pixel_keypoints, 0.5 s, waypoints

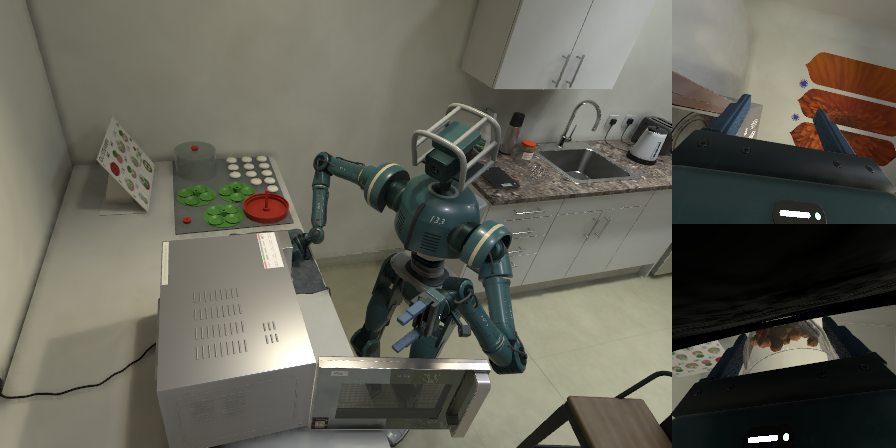R -266 130 1696, -91 40 -12, 36 59 -72, 101. L 145 245 966, -76 39 -52, 3 -78 -63, 88. Base. Camera 2056, 11 -80 -59

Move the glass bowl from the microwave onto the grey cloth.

R460529500428532502436565497 L597622500 B500500500
